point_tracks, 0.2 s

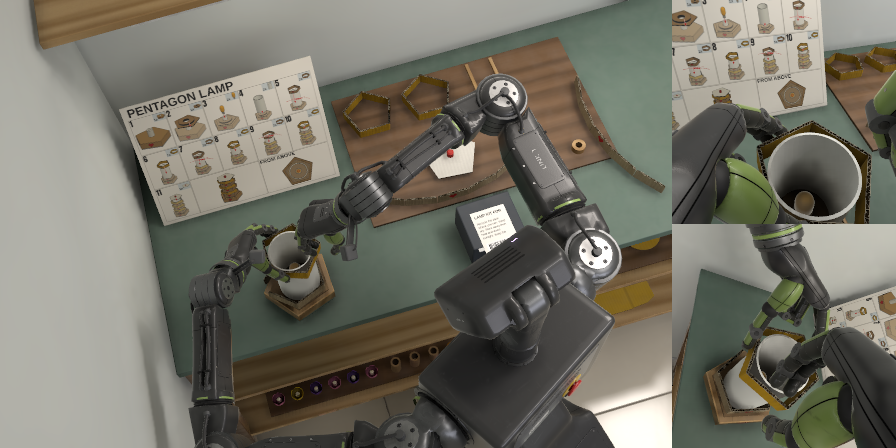R -23 47 1667, 13 49 86, -97 -11 21, 24, tips 15 27 125, 24 66 125, 6 66 125, -10 40 66, -21 39 60. L -117 62 1737, 63 19 75, 30 84 -46, 88, tips 15 5 125, 24 -99 125, 6 -97 125, -10 -41 62, -21 -39 57. Base. Camera 1740, -9 -46 -88
0: (313.3, 216.8, 1.563)
1: (334.0, 249.1, 1.662)
2: (311.6, 246.5, 1.671)
3: (0.015, 0.027, 0.125)
4: (0.024, 0.066, 0.125)
5: (0.006, 0.066, 0.125)
6: (-0.010, 0.040, 0.066)
7: (-0.021, 0.039, 0.060)
10: (232.5, 243.6, 1.647)
11: (283.4, 277.6, 1.712)
12: (269.0, 231.3, 1.762)
13: (0.015, 0.005, 0.125)
14: (0.024, -0.099, 0.125)
15: (0.006, -0.097, 0.125)
16: (-0.010, -0.041, 0.062)
17: (-0.021, -0.039, 0.057)
base: (0.000, 0.000, 0.000)

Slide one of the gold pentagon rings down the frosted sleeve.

0: (313.5, 217.2, 1.562)
1: (334.2, 249.4, 1.661)
2: (311.8, 246.8, 1.670)
4: (0.023, 0.067, 0.126)
6: (-0.010, 0.040, 0.065)
10: (233.0, 243.5, 1.646)
11: (282.8, 274.3, 1.714)
12: (270.3, 234.1, 1.758)
13: (0.015, 0.002, 0.125)
14: (0.024, -0.097, 0.125)
15: (0.006, -0.096, 0.125)
16: (-0.010, -0.041, 0.063)
